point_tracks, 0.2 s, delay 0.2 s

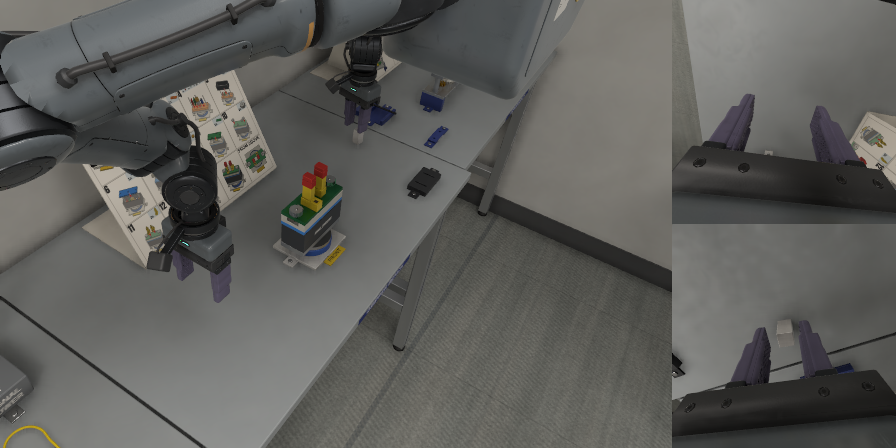R 52 -259 1421, -8 72 69, -72 -52 46, 34. L -210 90 872, -8 72 69, -84 -42 34, 65. Base. Camera 858, 8 -72 -69
0: (360.3, 80.7, 1.339)
1: (362.8, 127.2, 1.409)
2: (347.3, 117.9, 1.434)
10: (195.3, 225.6, 0.789)
11: (182.1, 267.7, 0.886)
12: (222.8, 292.3, 0.858)
base: (0.000, 0.000, 0.000)

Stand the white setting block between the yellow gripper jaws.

0: (359.6, 88.6, 1.353)
1: (362.1, 134.3, 1.423)
2: (346.7, 125.0, 1.448)
10: (195.2, 225.8, 0.789)
11: (182.1, 267.9, 0.886)
12: (222.9, 292.5, 0.857)
